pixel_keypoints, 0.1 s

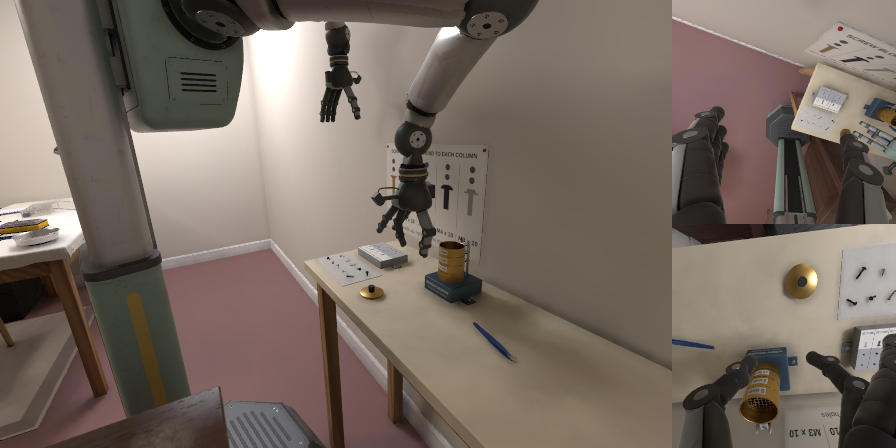R 174 46 723, 6 96 28, -41 -24 88, 57, tips 0 -41 145, 23 103 129, 0 33 147, -23 102 130. L 18 -355 1034, 5 96 29, 63 19 -75, 126, tips 0 76 145, 23 -74 147, 0 -74 147, -23 -74 147. Base. Camera 385, -6 -96 -29

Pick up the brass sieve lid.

R566461508575544512557529503t500502499i500499501m500494499r500499500 L503279500519336500491340500 B500500500
